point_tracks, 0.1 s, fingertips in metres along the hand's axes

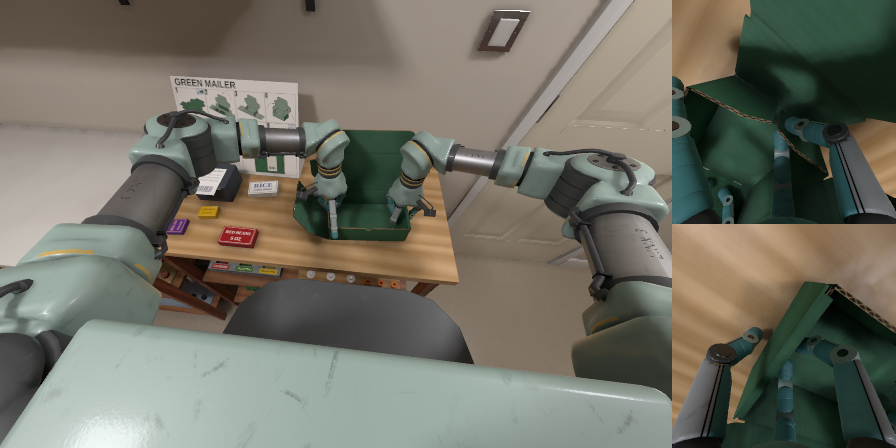R 193 -28 701, 0 55 83, -100 -1 1, 34, tips 0 -37 154, 16 11 145, -15 11 145. L -16 -48 700, 0 59 81, -92 -32 24, 66, tips 0 10 145, 93 -55 131, -2 -4 141. Base. Head 6 56. Camera 1456, 0 -55 -84
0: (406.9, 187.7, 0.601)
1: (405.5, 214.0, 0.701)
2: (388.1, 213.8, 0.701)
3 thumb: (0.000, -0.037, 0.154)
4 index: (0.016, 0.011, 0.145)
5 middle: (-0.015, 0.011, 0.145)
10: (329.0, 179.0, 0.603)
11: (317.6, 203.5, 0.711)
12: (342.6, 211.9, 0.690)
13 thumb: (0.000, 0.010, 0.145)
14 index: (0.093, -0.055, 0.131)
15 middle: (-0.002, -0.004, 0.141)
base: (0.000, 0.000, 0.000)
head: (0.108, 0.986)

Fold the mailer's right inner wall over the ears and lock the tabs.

0: (407.4, 188.3, 0.601)
1: (410.0, 214.5, 0.701)
2: (384.4, 214.3, 0.702)
3 thumb: (0.000, -0.042, 0.152)
4 index: (0.034, 0.017, 0.149)
5 middle: (-0.034, 0.016, 0.150)
10: (328.8, 180.3, 0.605)
11: (319.5, 204.7, 0.712)
12: (340.0, 211.9, 0.695)
13 thumb: (0.000, 0.003, 0.141)
14 index: (0.086, -0.051, 0.137)
15 middle: (0.003, 0.002, 0.137)
